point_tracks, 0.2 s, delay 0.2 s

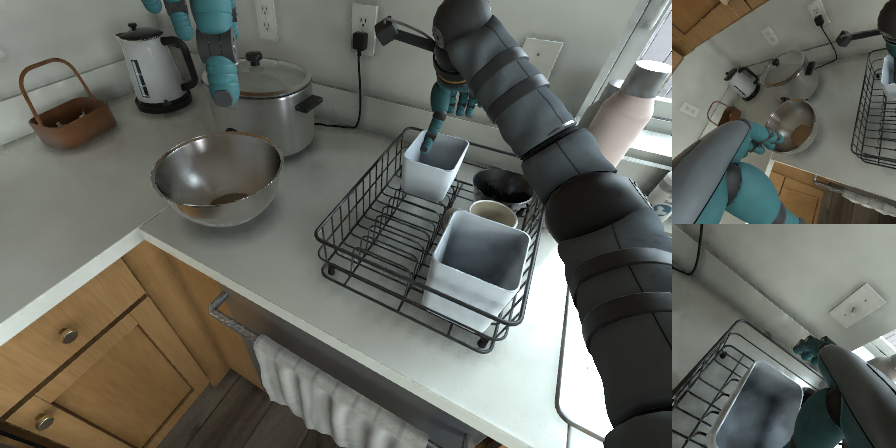R 185 -164 589, 0 71 71, 51 -61 61, 96, tips 15 -33 111, 21 125 111, 4 126 113, -13 126 109, -30 122 87. L -76 -116 218, 0 71 70, 25 68 -69, 96, tips 15 12 123, 21 -106 124, 4 -106 125, -13 -107 122, -28 -104 102. Camera 511, 0 -71 -71
0: (456.3, 59.8, 0.505)
1: (427.7, 146.0, 0.554)
2: (448.7, 117.5, 0.625)
3: (0.015, -0.033, 0.111)
4: (0.021, 0.125, 0.111)
5: (0.004, 0.126, 0.113)
6: (-0.013, 0.126, 0.109)
7: (-0.030, 0.122, 0.087)
10: (147.6, -273.5, 0.134)
11: (221.6, 81.5, 0.178)
12: (219.1, 24.1, 0.258)
13: (0.015, 0.012, 0.123)
14: (0.021, -0.106, 0.124)
15: (0.004, -0.106, 0.125)
16: (-0.013, -0.107, 0.122)
17: (-0.028, -0.104, 0.102)

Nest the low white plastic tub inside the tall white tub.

0: (451.0, 85.9, 0.530)
1: (424.0, 166.1, 0.579)
2: (444.6, 136.6, 0.650)
3: (0.015, -0.030, 0.113)
4: (0.021, 0.123, 0.112)
5: (0.004, 0.123, 0.114)
6: (-0.013, 0.124, 0.110)
7: (-0.029, 0.119, 0.090)
10: (149.3, -273.2, 0.134)
11: (222.9, 81.5, 0.179)
12: (220.0, 24.0, 0.258)
